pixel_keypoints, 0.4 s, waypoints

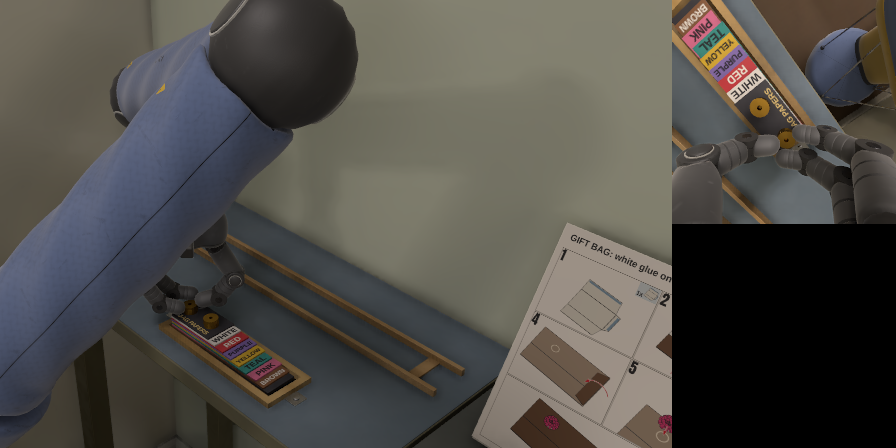R -211 120 1292, -3 88 48, -100 1 -8, 4, tips 0 -16 158, 15 19 160, -15 1 157. Base. Camera 775, 4 -87 -48

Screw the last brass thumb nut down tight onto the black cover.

R352515501362621500349620502t500509495i500489495m500500500 B500500500
